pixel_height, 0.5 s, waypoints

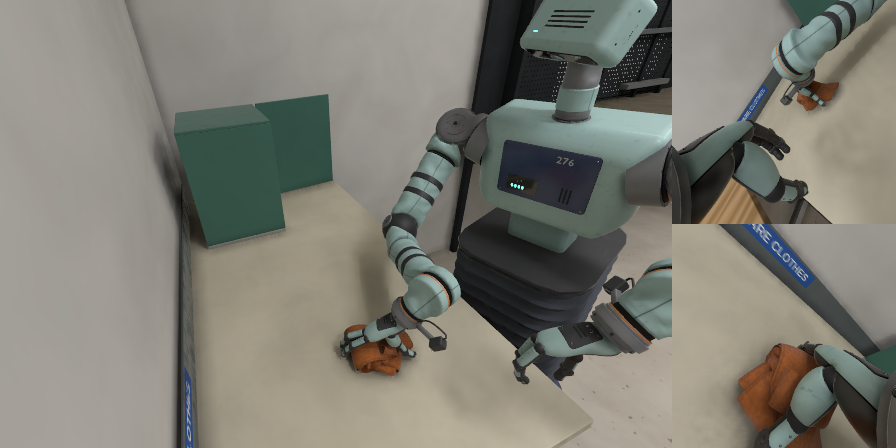R 62 589 436, -1 100 0, -100 -1 7, 81, tips 13 -31 89, 18 110 90, 3 111 91. L 291 457 302, -5 100 0, 100 5 -6, 40, tips 13 -13 105, 18 -66 105, 3 -66 105. Base. Camera 590, -2 51 86, 100 4 0

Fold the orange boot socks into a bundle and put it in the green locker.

R377355004t500513510i500483512m500483512 L540372134500500500499t500501500i500499500 B500500500
